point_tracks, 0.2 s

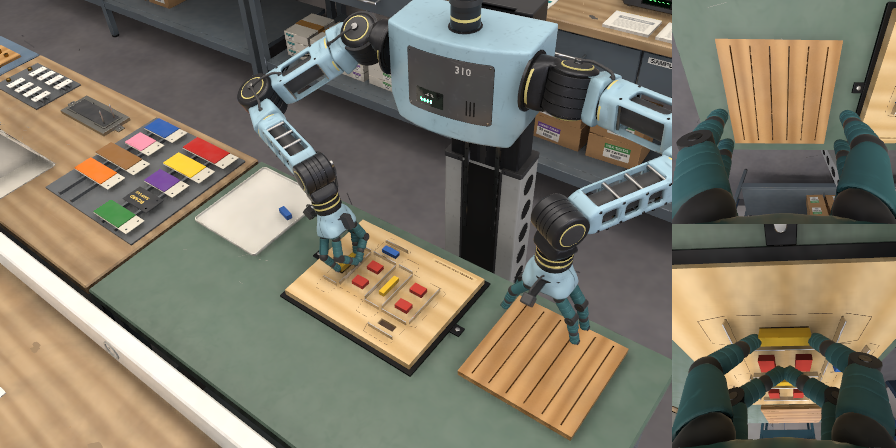R 34 77 1499, 36 82 45, 66 -56 50, 47, tips 18 -30 131, 19 33 131, -19 6 124, -19 -5 124. L 366 157 1210, 10 72 68, -76 -39 52, 112, tips 18 66 131, 19 -66 131, -19 -66 131, -19 66 131. Base. Camera 1124, -10 -73 -68
0: (330.6, 212.9, 1.445)
1: (340.4, 267.6, 1.482)
2: (360.4, 249.5, 1.516)
3: (0.018, -0.030, 0.131)
4: (0.019, 0.033, 0.131)
5: (-0.019, 0.006, 0.124)
6: (-0.019, -0.005, 0.124)
10: (551.3, 265.6, 1.128)
11: (510.1, 295.5, 1.245)
12: (578.9, 329.7, 1.176)
13: (0.018, 0.066, 0.131)
14: (0.019, -0.066, 0.131)
15: (-0.019, -0.066, 0.131)
16: (-0.019, 0.066, 0.131)
base: (0.000, 0.000, 0.000)

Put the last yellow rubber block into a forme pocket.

0: (331.3, 214.5, 1.446)
1: (343.2, 267.0, 1.487)
2: (358.7, 253.0, 1.513)
3: (0.018, -0.003, 0.122)
4: (0.019, -0.009, 0.114)
5: (-0.019, -0.007, 0.117)
6: (-0.019, 0.007, 0.117)
10: (551.3, 265.7, 1.128)
11: (510.2, 295.7, 1.245)
12: (579.0, 329.9, 1.176)
15: (-0.019, -0.065, 0.131)
16: (-0.019, 0.065, 0.131)
